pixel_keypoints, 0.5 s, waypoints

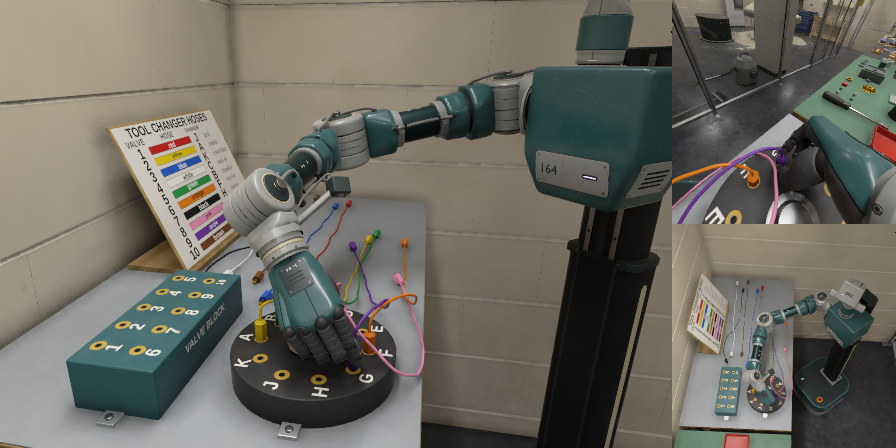R 21 158 582, 45 81 37, 19 32 -93, 5, tips 15 32 125, 15 61 126, 6 43 74, -10 40 66, -21 39 60. Base. Camera 404, 1 -95 -32

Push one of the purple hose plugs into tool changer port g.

R470577501513681496517695505t505535483i507465481m500500495r500500496l501501496 B500500500
